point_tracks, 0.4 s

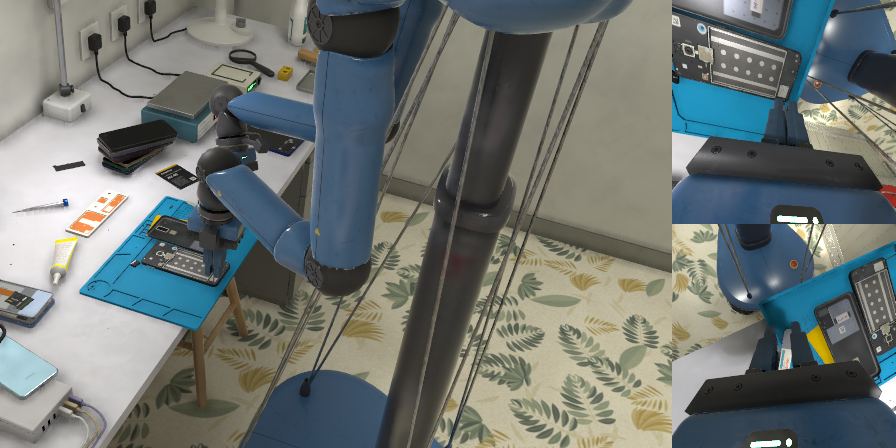R -203 -35 1619, 10 98 19, -49 22 -85, 22. L -231 83 1437, -13 80 59, 97 23 -10, 7. Base. Camera 989, 13 -80 -59
0: (232.8, 150.9, 1.596)
1: (245.9, 204.6, 1.637)
2: (234.3, 208.5, 1.602)
10: (215.7, 215.8, 1.366)
11: (220.0, 268.3, 1.435)
12: (206.7, 265.0, 1.438)
base: (0.000, 0.000, 0.000)

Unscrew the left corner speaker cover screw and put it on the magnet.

0: (232.8, 150.9, 1.596)
1: (245.9, 204.6, 1.637)
2: (234.3, 208.6, 1.602)
10: (215.5, 216.4, 1.367)
11: (218.3, 266.1, 1.442)
12: (208.3, 268.3, 1.433)
